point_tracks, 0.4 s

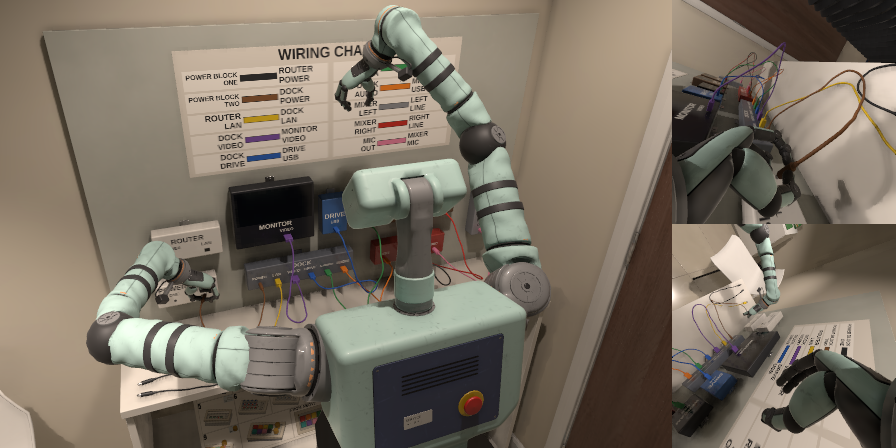R 50 -274 1125, 12 49 87, -98 18 3, 31, tips 13 17 105, 17 61 105, 4 61 105. L -346 196 1292, -13 67 73, -94 15 -31, 0, tips 15 -30 90, 22 -45 91, 5 -38 52. Base. Camera 921, 1 -88 -48
0: (352.0, 62.4, 1.021)
1: (367.8, 100.7, 1.124)
2: (345.9, 105.0, 1.126)
3: (0.013, 0.017, 0.105)
4: (0.017, 0.061, 0.105)
5: (0.004, 0.061, 0.105)
10: (199.9, 270.4, 1.205)
11: (199.0, 298.7, 1.289)
12: (206.8, 297.2, 1.295)
13: (0.015, -0.030, 0.090)
14: (0.022, -0.045, 0.091)
15: (0.005, -0.038, 0.052)
base: (0.000, 0.000, 0.000)

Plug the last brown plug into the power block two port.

0: (352.0, 62.5, 1.022)
1: (367.8, 100.7, 1.125)
2: (345.9, 105.0, 1.126)
3: (0.013, 0.017, 0.104)
4: (0.018, 0.061, 0.106)
10: (199.1, 272.5, 1.217)
11: (197.7, 301.2, 1.299)
12: (205.4, 299.3, 1.307)
13: (0.017, -0.037, 0.087)
14: (0.018, -0.038, 0.085)
15: (0.005, -0.038, 0.053)
